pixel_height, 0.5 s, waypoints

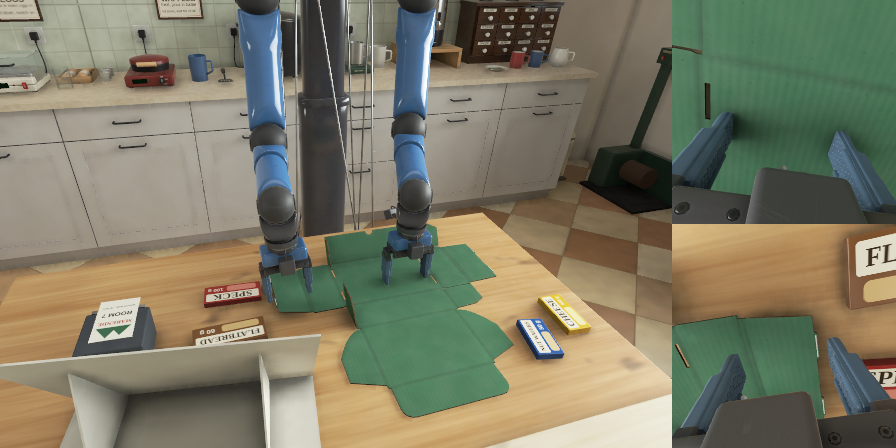R -96 635 748, 7 100 2, -96 7 -28, 80. L 185 668 852, 0 100 -1, -96 0 -28, 93. Base. Camera 683, 1 52 85, 100 -2 0

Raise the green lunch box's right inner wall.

R295297023500500500499 L403278000501500498501 B500500499
